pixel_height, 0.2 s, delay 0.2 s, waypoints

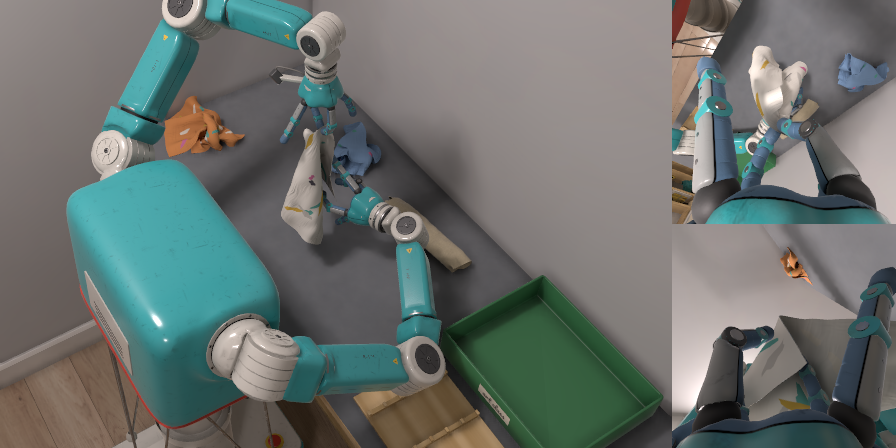R 17 1336 1248, -74 10 66, -66 1 -75, 34, tips 0 -24 123, 95 0 110, 0 23 123, -92 0 112. L -9 1139 1235, 0 100 -1, -54 0 84, 0, tips 0 -1 121, 83 0 119, 0 -14 122, -75 0 122. Base. Camera 1484, 1 76 65, 100 -2 0

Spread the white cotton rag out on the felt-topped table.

R331188148500500500486t500509500i501500499m500494500r496500497 L319124345t500487491i502500498m500522487r500500500 B500500500
